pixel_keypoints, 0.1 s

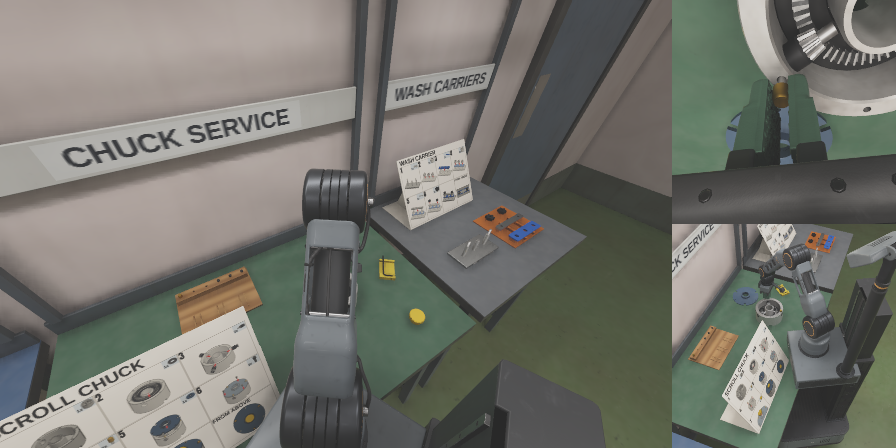R 22 135 864, 1 76 65, -85 35 -40, 10. Base. Head -59 41. Camera 765, 0 -76 -65

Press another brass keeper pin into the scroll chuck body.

R506524509508560506503564511
